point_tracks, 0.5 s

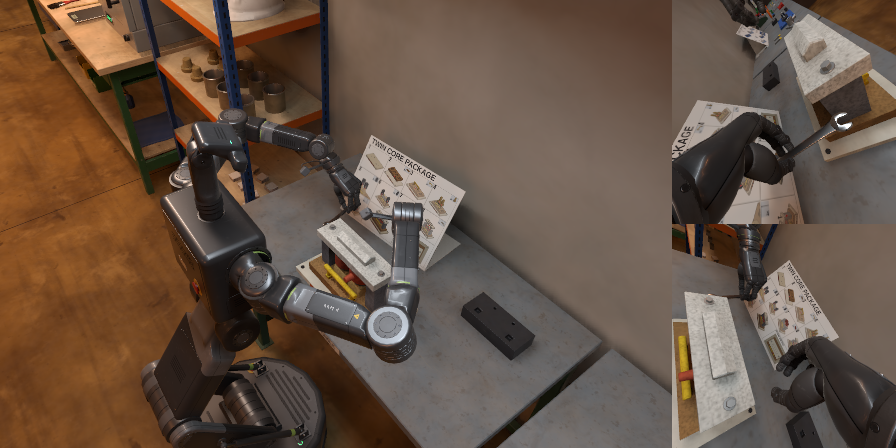R 175 49 1472, 0 72 70, 19 -68 71, 24, tips 15 27 125, 24 66 125, 6 66 125, -10 40 66, -21 39 59. L 39 -56 1767, 9 71 70, -73 -43 53, 7, tips 16 -35 124, 24 -58 126, 6 -57 125, -10 -43 56, -22 -42 51. Base. Camera 2185, 0 -72 -69
0: (401.6, 208.7, 1.388)
1: (397.0, 246.2, 1.456)
2: (398.6, 235.0, 1.487)
3: (0.015, 0.027, 0.125)
4: (0.024, 0.066, 0.125)
5: (0.006, 0.066, 0.125)
6: (-0.010, 0.040, 0.066)
7: (-0.021, 0.039, 0.059)
10: (343.6, 178.5, 1.683)
11: (343.5, 204.6, 1.774)
12: (349.6, 207.9, 1.760)
13: (0.016, -0.035, 0.124)
14: (0.024, -0.058, 0.126)
15: (0.006, -0.057, 0.125)
16: (-0.010, -0.043, 0.056)
17: (-0.022, -0.042, 0.051)
base: (0.000, 0.000, 0.000)

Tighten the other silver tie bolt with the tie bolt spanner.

0: (401.5, 208.6, 1.388)
1: (397.0, 246.0, 1.456)
2: (398.6, 235.0, 1.487)
5: (0.007, 0.065, 0.125)
10: (342.3, 162.0, 1.636)
11: (342.0, 190.7, 1.723)
12: (347.4, 192.4, 1.715)
13: (0.018, -0.057, 0.115)
14: (0.022, -0.047, 0.121)
15: (0.005, -0.046, 0.120)
